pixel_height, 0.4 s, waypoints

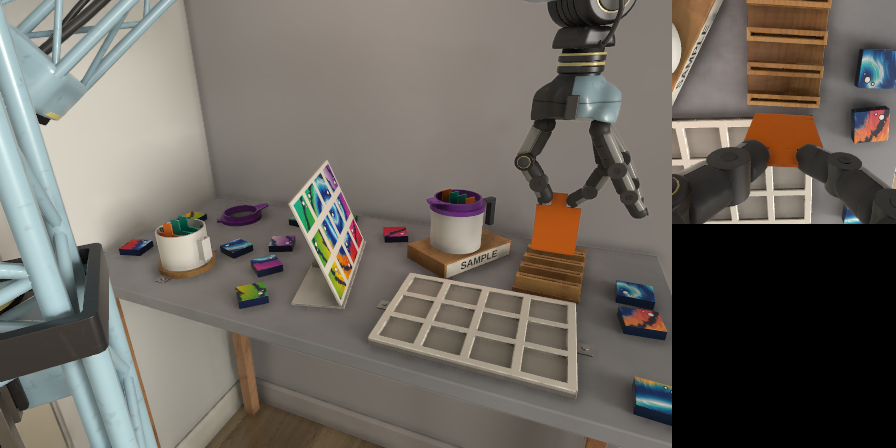R 342 236 649, -1 100 -3, 86 -1 -51, 18, tips 0 -23 176, 30 99 175, 0 18 178, -30 101 175. Base. Camera 420, -2 39 92, 100 5 0

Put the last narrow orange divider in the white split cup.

R545124289500500501485t500504498i500500500m500492497r500506495 B500500500
